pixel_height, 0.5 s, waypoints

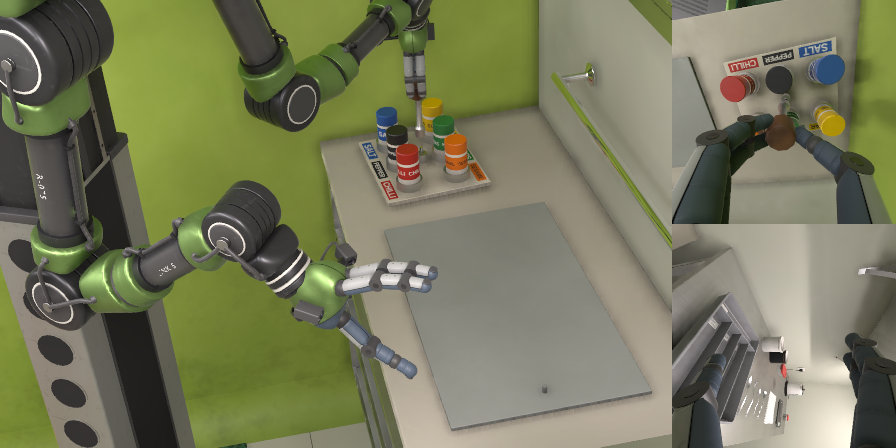R 4 841 1000, 91 20 -36, 19 -98 -8, 126, tips 0 -75 146, 12 74 147, -12 74 147. L 54 1058 1993, 0 100 -3, 7 3 100, 21, tips 0 18 144, 12 -19 146, -12 -20 146. Base. Camera 1246, -6 57 82, 99 10 0

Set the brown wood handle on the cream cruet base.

R412323405500500500500i500500500m500500500 L416097159500500500485t500470484i500527487m500529487 B500500500
